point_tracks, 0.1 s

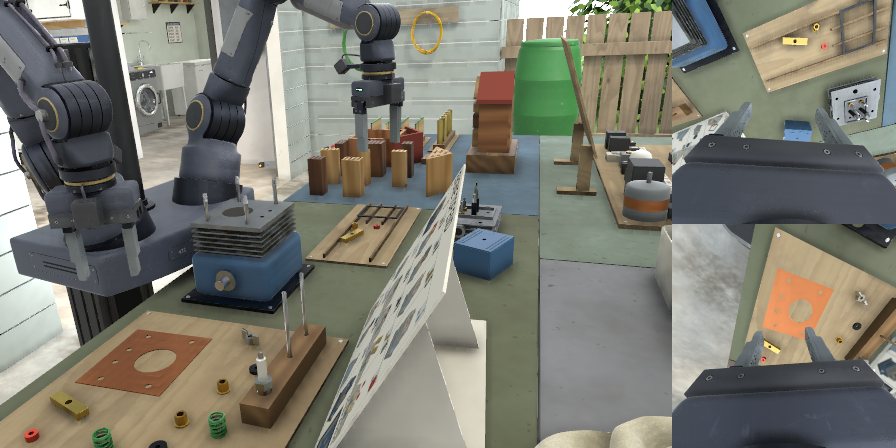R -323 63 777, 4 93 36, 99 -8 10, 59. L 87 -167 1098, 4 94 34, 68 -28 68, 92. Base. Camera 462, -5 -94 -34
0: (90.9, 186.4, 0.734)
1: (79.0, 269.6, 0.773)
2: (136.6, 264.6, 0.781)
10: (377.2, 78.4, 1.058)
11: (395.2, 135.2, 1.136)
12: (360.2, 144.9, 1.060)
base: (0.000, 0.000, 0.000)

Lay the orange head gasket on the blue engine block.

0: (93.3, 209.2, 0.752)
1: (83.9, 287.3, 0.798)
2: (137.0, 286.1, 0.793)
10: (390.1, 88.2, 1.076)
11: (407.6, 143.7, 1.152)
12: (373.6, 153.4, 1.081)
